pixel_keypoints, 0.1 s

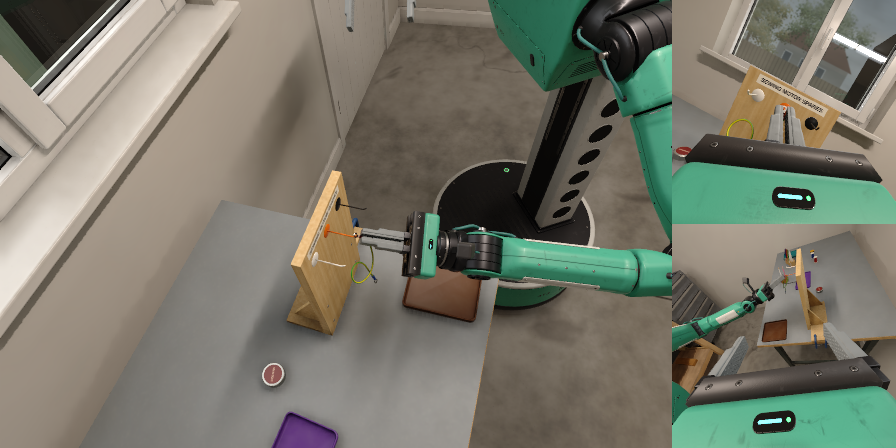R 86 -403 864, -3 99 -10, -94 1 33, 110. L 55 23 767, -98 -16 -11, 13 -96 23, 4. Camera 945, -15 -54 -83

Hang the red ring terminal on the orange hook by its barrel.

R543124500575186500511201500 L592535517529510505528526507
